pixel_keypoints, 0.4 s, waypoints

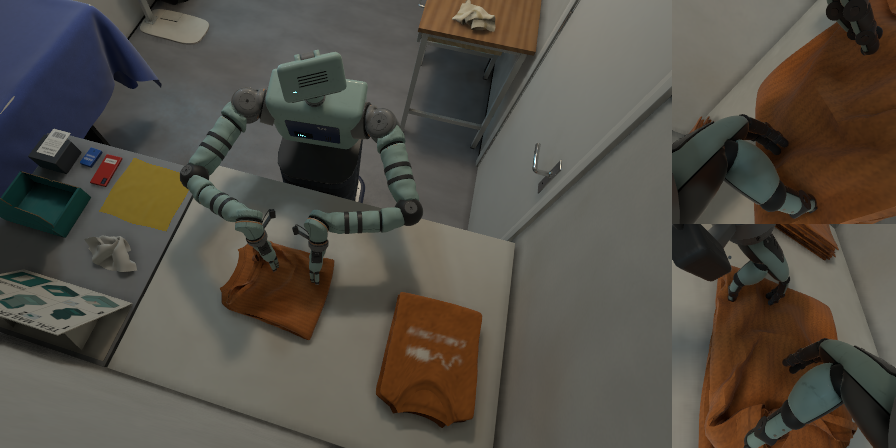R -224 103 1311, -15 19 97, 49 87 -9, 80, tips 13 -7 104, 18 86 105, 3 86 106. L -72 160 1346, -1 41 91, 1 -91 41, 60, tips 13 -3 105, 18 -76 106, 3 -76 105. Base. Camera 1315, 1 -42 -91

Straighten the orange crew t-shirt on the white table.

R432538501426527501439562501t500500500i500499500m500500500 L476550501479549502477586499t500500500i500500500m500499500 B500500500
